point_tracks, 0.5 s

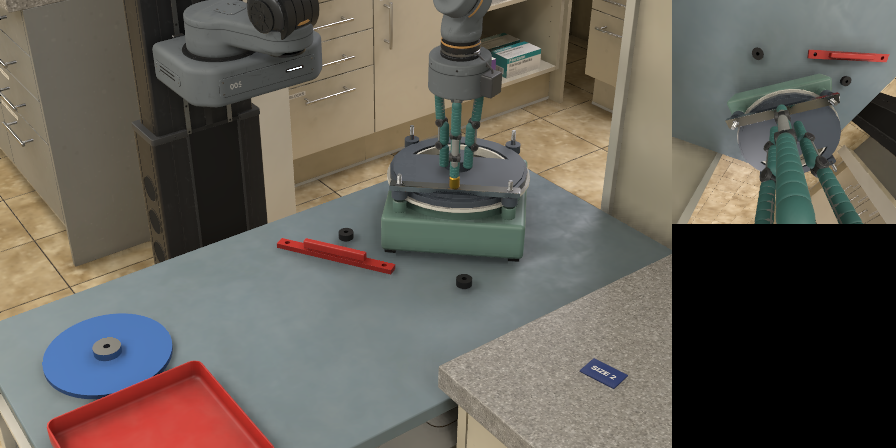R 203 -104 1698, 3 84 54, -94 20 -27, 31. Base. Camera 993, -3 -85 -53
0: (457.4, 97.3, 1.634)
1: (468.2, 158.9, 1.705)
2: (441.0, 164.5, 1.691)
base: (0.000, 0.000, 0.000)

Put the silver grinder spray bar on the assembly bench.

0: (456.8, 110.1, 1.646)
1: (467.6, 170.7, 1.717)
2: (440.5, 176.4, 1.703)
